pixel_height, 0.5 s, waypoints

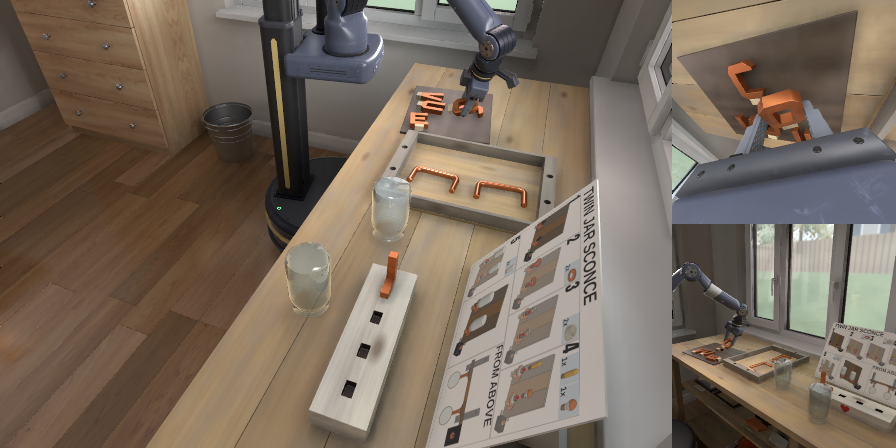R 374 612 1223, -10 91 39, -20 37 -91, 53. Base. Camera 695, -1 66 75, 100 1 0

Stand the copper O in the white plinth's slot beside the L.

R464100092502494459491 B500500500
